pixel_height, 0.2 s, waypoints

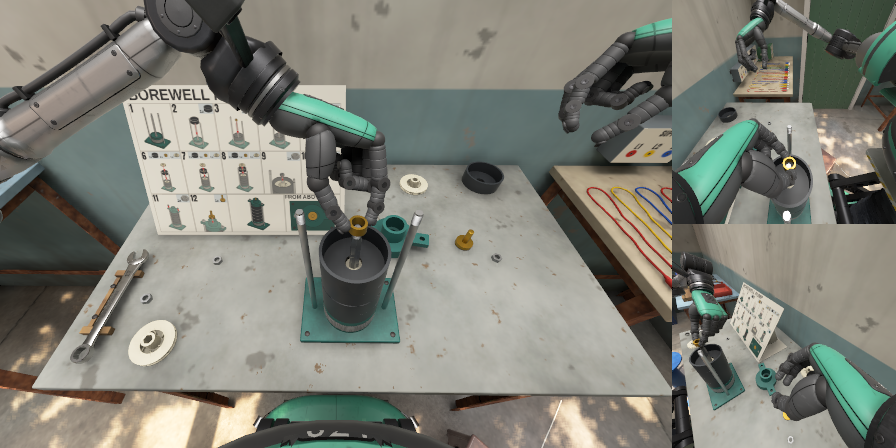R 292 160 277, -45 84 -30, -57 -1 82, 16, tips 16 31 124, 24 62 125, 6 62 125, -10 41 66, -22 39 59. L 24 216 186, 18 84 -52, -94 -1 -34, 8, tips 15 -30 124, 16 -61 125, 7 -45 63, -10 -43 56, -22 -41 51. Base. Head 0 45. Camera 474, 0 78 63, 100 0 0

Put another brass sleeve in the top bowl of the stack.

R588124314500500500499t500500500i500500500m500500500r500500500l500500500 L357219253500500500492t501493498i501507498m500500501r500500500l500500500 B500500500 E500500
